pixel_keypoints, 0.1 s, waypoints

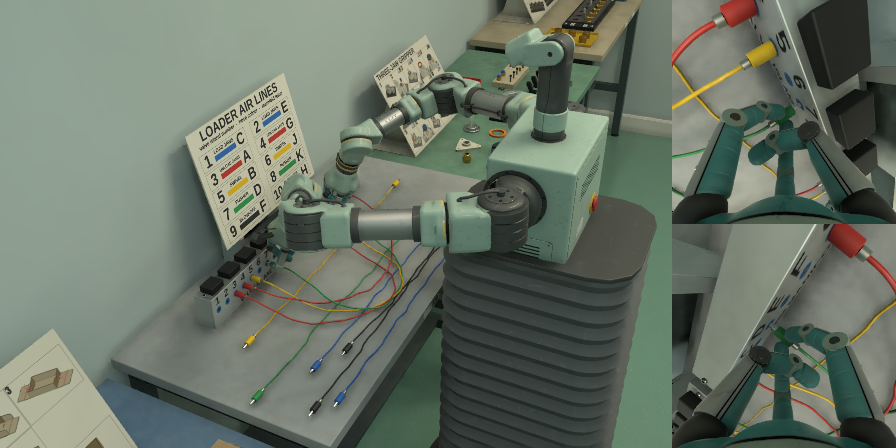R -16 -41 2116, -28 71 64, 86 49 -16, 18, tips 0 29 102, 11 4 143, -11 3 144. L -151 98 1917, -30 71 64, -86 -49 14, 19, tips 0 -28 101, 9 -2 142, -14 -5 145. Base. Camera 1160, -5 -84 -54

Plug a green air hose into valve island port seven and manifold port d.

R506428500489473500496478501t500500500i485497492m514498493 L450506501434553500443561501t500500501i487502492m510502496 B500500500
